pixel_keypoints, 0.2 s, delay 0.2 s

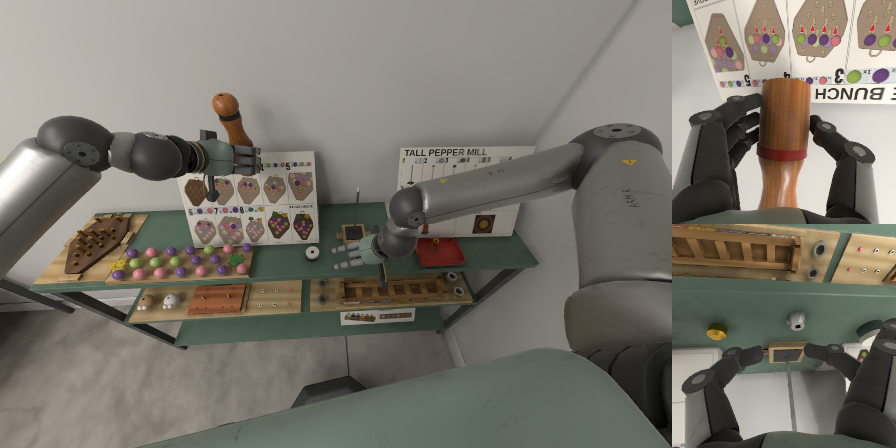R 92 91 679, -14 26 96, -98 13 -18, 42, tips 0 -31 129, 23 103 129, 0 29 131, -23 101 131. L -242 -174 586, 25 -27 93, -96 -22 19, 52, tips 0 36 145, 23 -32 146, 0 -34 146, -23 -30 147. Base. Camera 633, 0 -65 -76

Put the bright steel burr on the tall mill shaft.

R533535496530542496513547497t500500500i500500500m500500500r500502498 L372399499397397496416402501t500472492i500515497m500517497r500512498 B500500500
